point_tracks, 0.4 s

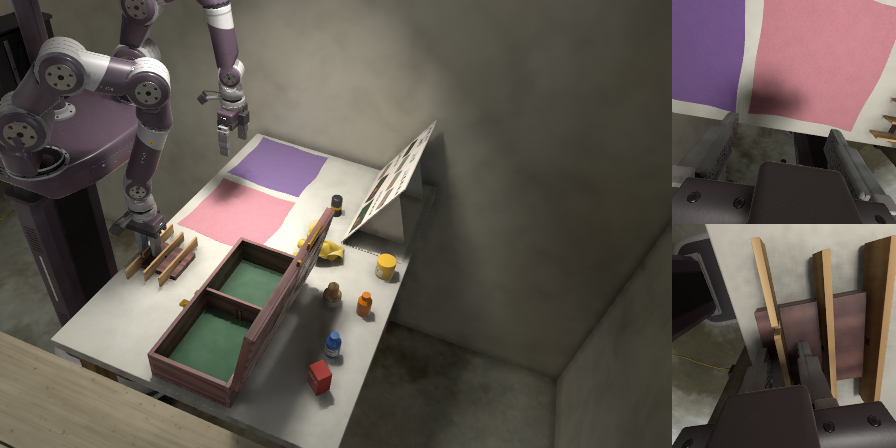R -514 67 1406, -10 74 66, 93 30 -20, 30. L -306 -243 1522, -10 75 65, -35 59 -73, 94. Base. Camera 1060, 11 -75 -66
0: (142.8, 214.3, 1.327)
1: (141.6, 244.3, 1.411)
2: (157.1, 249.9, 1.401)
10: (231.6, 106.1, 1.444)
11: (223.2, 151.4, 1.481)
12: (242.2, 133.4, 1.564)
base: (0.000, 0.000, 0.000)

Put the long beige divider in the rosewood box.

0: (142.9, 214.5, 1.327)
1: (146.2, 246.1, 1.408)
2: (152.5, 248.4, 1.404)
10: (231.6, 106.1, 1.444)
11: (223.2, 151.3, 1.481)
12: (242.2, 133.4, 1.564)
